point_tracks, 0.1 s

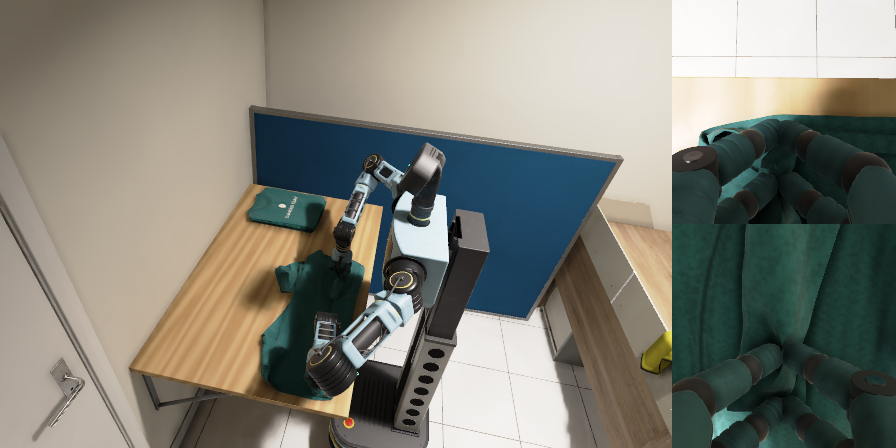R 18 202 1713, -8 78 62, -98 -18 9, 0, tips 18 -8 132, 19 7 133, -19 3 132, -19 -6 132. L -64 519 1307, -15 96 24, -98 -18 10, 0, tips 18 2 131, 19 -7 133, -19 -11 131, -19 4 131. Base. Camera 1259, 8 -78 -62
0: (341.7, 249.9, 1.639)
1: (341.5, 271.3, 1.712)
2: (336.8, 270.4, 1.714)
3: (0.018, -0.008, 0.132)
4: (0.019, 0.007, 0.133)
5: (-0.019, 0.003, 0.132)
6: (-0.019, -0.006, 0.132)
10: (320.5, 351.1, 1.278)
11: (312.2, 383.4, 1.308)
12: (318.3, 384.7, 1.306)
13: (0.018, 0.002, 0.131)
14: (0.019, -0.007, 0.133)
15: (-0.019, -0.011, 0.131)
16: (-0.019, 0.004, 0.131)
base: (0.000, 0.000, 0.000)

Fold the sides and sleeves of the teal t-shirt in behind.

0: (340.4, 248.2, 1.635)
1: (340.2, 269.7, 1.709)
2: (335.5, 268.8, 1.711)
3: (0.018, 0.025, 0.109)
4: (0.019, -0.038, 0.094)
5: (-0.019, -0.040, 0.092)
6: (-0.019, 0.036, 0.095)
10: (319.8, 351.2, 1.272)
11: (311.4, 383.5, 1.302)
12: (317.6, 384.9, 1.300)
13: (0.018, -0.028, 0.109)
14: (0.019, 0.037, 0.094)
15: (-0.019, 0.030, 0.098)
16: (-0.019, -0.036, 0.095)
